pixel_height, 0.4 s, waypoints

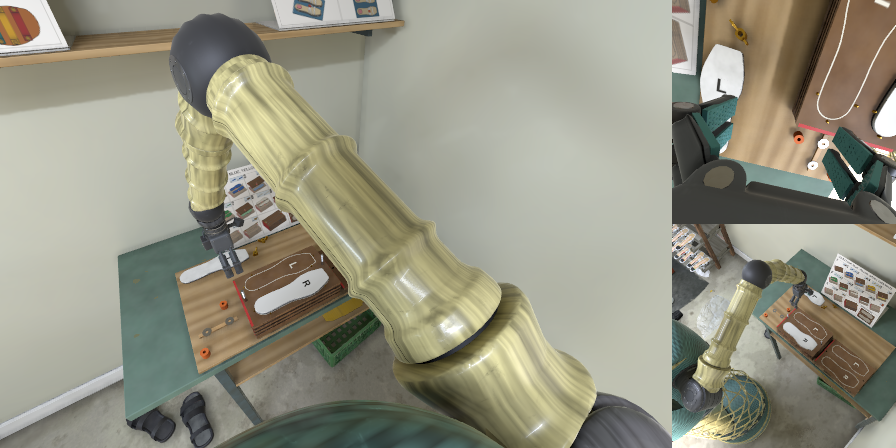R -347 699 583, 1 100 0, 53 -1 -85, 112. Base. Camera 844, 0 67 74, 100 0 0

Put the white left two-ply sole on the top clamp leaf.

R197251113500496501500 B500500500
